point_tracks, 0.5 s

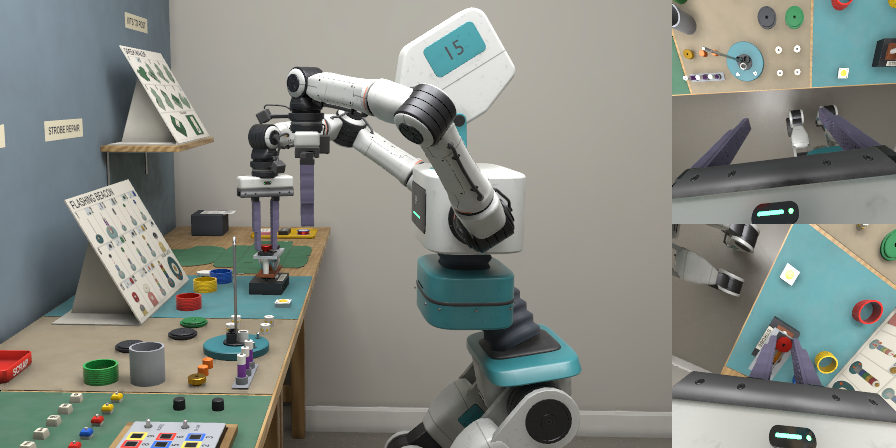R -169 49 1973, 0 99 15, -95 5 -32, 28. L -58 -18 1621, 0 99 16, -5 -16 99, 128. Base. Camera 476, 0 -99 -15
0: (264.3, 194.1, 1.955)
1: (274.6, 242.9, 1.981)
2: (255.2, 244.0, 1.965)
10: (305.6, 153.5, 1.603)
11: (305.5, 208.8, 1.694)
12: (306.5, 219.6, 1.548)
base: (0.000, 0.000, 0.000)

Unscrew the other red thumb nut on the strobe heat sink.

0: (263.9, 194.1, 1.955)
1: (265.4, 242.6, 1.983)
2: (264.0, 244.1, 1.963)
10: (305.6, 153.5, 1.602)
11: (305.5, 208.9, 1.694)
12: (306.5, 219.6, 1.548)
